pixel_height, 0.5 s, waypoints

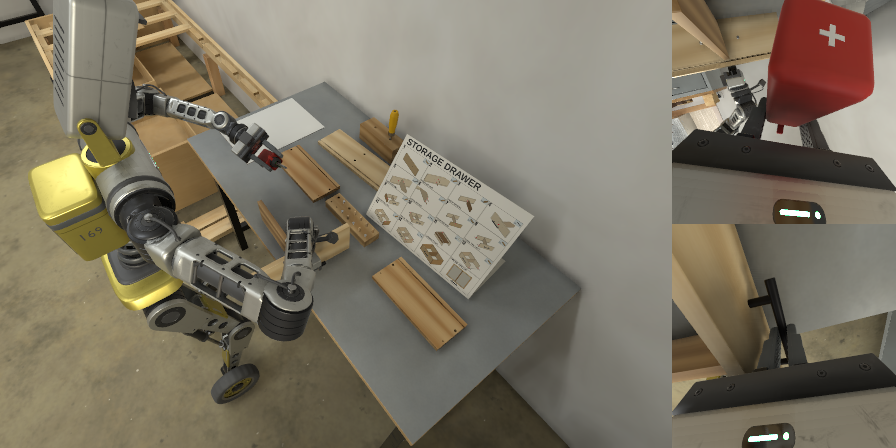R -88 945 531, 0 100 0, 55 0 -84, 11. L -189 789 824, 77 19 -61, 63 -42 65, 42. Base. Camera 1001, 0 80 60, 100 0 0

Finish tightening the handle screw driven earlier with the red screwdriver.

R305271056500500500489 L263167224511488475460 B500500500
